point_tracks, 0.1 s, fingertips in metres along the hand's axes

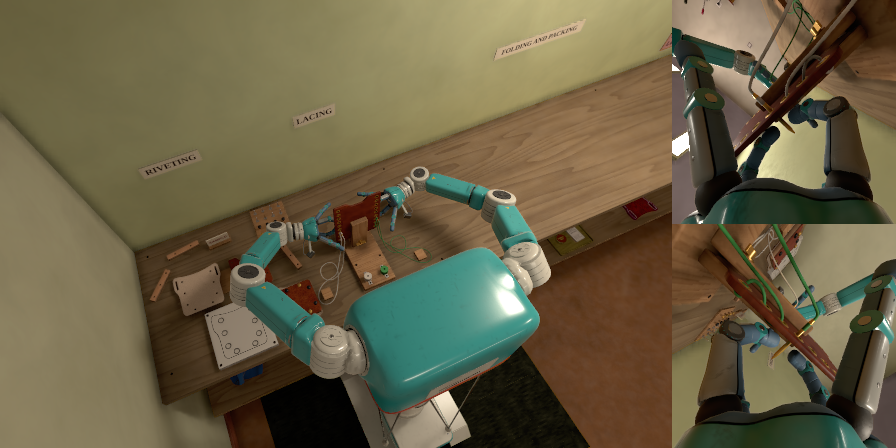R 129 -41 1484, -81 57 -15, -17 -47 -87, 17, tips 0 -15 112, 96 0 109, 0 15 111, -94 0 111. L 8 7 1461, 97 -13 20, -9 57 82, 18, tips 0 15 111, 92 0 112, 0 -16 111, -96 0 108. Base. Camera 1379, -5 -54 -84
0: (398.4, 192.5, 1.502)
1: (372.0, 214.1, 1.501)
2: (371.0, 208.9, 1.468)
3 thumb: (0.000, -0.015, 0.112)
4 index: (0.096, 0.000, 0.109)
5 middle: (0.000, 0.015, 0.111)
6 ring: (-0.094, 0.000, 0.111)
10: (303.1, 229.6, 1.437)
11: (336.6, 228.0, 1.476)
12: (337.7, 221.9, 1.446)
13 thumb: (0.000, 0.015, 0.111)
14 index: (0.092, 0.000, 0.112)
15 middle: (0.000, -0.016, 0.111)
16 ring: (-0.096, 0.000, 0.108)
base: (0.000, 0.000, 0.000)

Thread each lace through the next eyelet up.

0: (398.4, 192.5, 1.502)
1: (372.0, 213.3, 1.497)
2: (371.2, 209.5, 1.473)
3 thumb: (0.000, -0.011, 0.111)
5 middle: (0.000, 0.011, 0.111)
6 ring: (-0.097, 0.000, 0.108)
10: (303.0, 229.6, 1.437)
11: (336.7, 227.2, 1.473)
12: (337.5, 222.7, 1.450)
13 thumb: (0.000, 0.011, 0.111)
14 index: (0.096, 0.000, 0.108)
15 middle: (0.000, -0.011, 0.111)
16 ring: (-0.096, 0.000, 0.109)
